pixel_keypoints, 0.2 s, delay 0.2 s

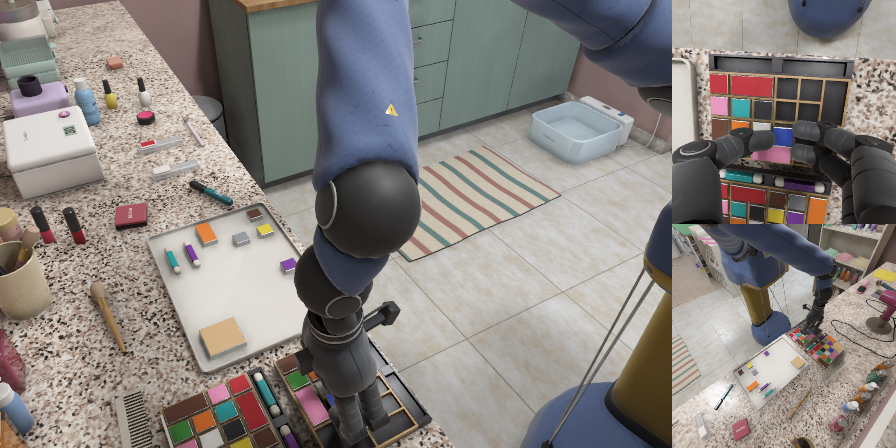R 5 232 721, 3 68 73, 49 63 -60, 18, tips 0 -22 159, 15 19 160, -15 19 161. Base. Camera 667, 0 -77 -64

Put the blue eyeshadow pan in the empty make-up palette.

R500696505497754498507776510t500507497i500496498m500494498 B500500500
